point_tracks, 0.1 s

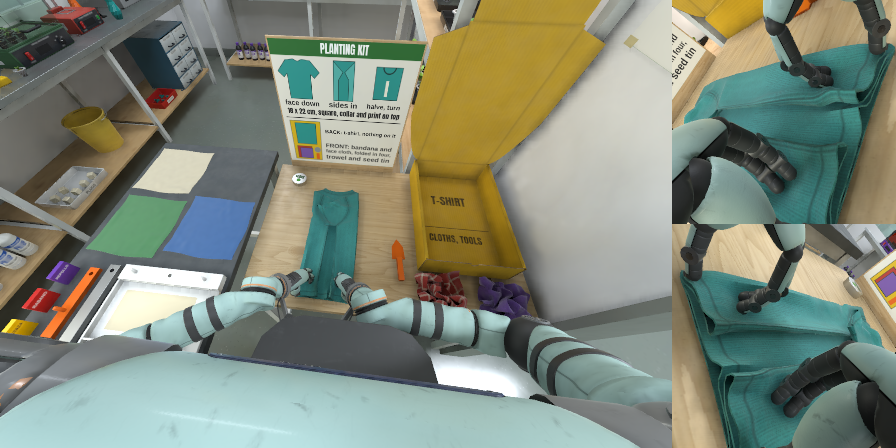R 21 201 684, -1 53 85, -43 -77 47, 36, tips 13 15 104, 18 64 106, 3 64 105. L -98 190 693, 2 53 85, -62 67 -40, 36, tips 12 -15 104, 18 -64 105, 3 -63 105. Base. Head 7 55. Camera 1480, 0 -54 -84
0: (343.8, 277.6, 0.582)
1: (346.4, 299.5, 0.671)
2: (338.1, 282.3, 0.697)
3: (0.013, 0.015, 0.104)
4: (0.018, 0.064, 0.106)
5: (0.003, 0.064, 0.105)
10: (295.8, 272.1, 0.591)
11: (296.1, 293.2, 0.682)
12: (308.6, 278.7, 0.705)
13: (0.012, -0.015, 0.104)
14: (0.018, -0.064, 0.105)
15: (0.003, -0.063, 0.105)
base: (0.000, 0.000, 0.000)
head: (0.116, 0.968)

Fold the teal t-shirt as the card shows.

0: (343.7, 277.6, 0.582)
1: (346.0, 298.8, 0.672)
2: (338.3, 283.0, 0.697)
3: (0.013, 0.018, 0.104)
4: (0.018, 0.060, 0.106)
5: (0.003, 0.061, 0.105)
10: (295.8, 272.3, 0.592)
11: (296.5, 292.9, 0.684)
12: (308.2, 279.4, 0.705)
13: (0.013, -0.019, 0.105)
14: (0.018, -0.061, 0.105)
15: (0.003, -0.061, 0.105)
